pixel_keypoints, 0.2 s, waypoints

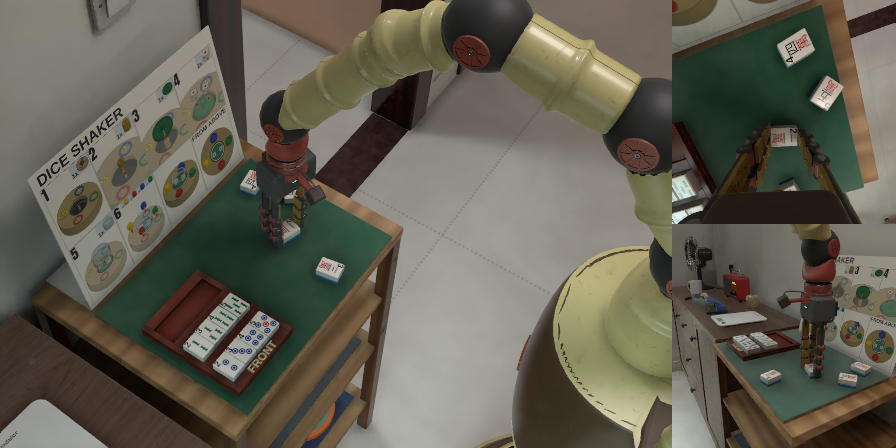R -88 3 1704, -4 60 80, 77 -49 41, 41. Camera 1396, 4 -61 -79

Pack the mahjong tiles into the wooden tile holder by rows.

R450430495437507495461484494
